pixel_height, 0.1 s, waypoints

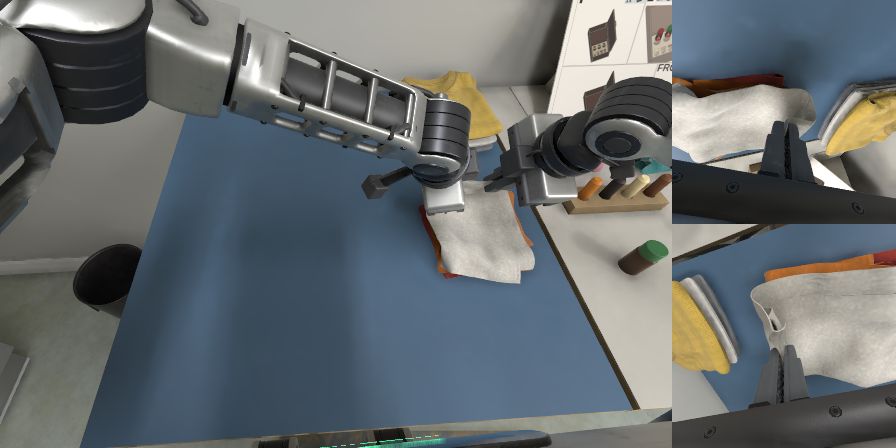R 251 390 354, -17 89 42, 6 43 -90, 3. L 169 391 347, 34 83 43, -7 -44 90, 3. Base. Head -5 55. Camera 546, 0 82 57, 100 0 0

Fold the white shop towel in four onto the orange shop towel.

R496198143498500500497 L444201143498500499499 B500500500 E500499
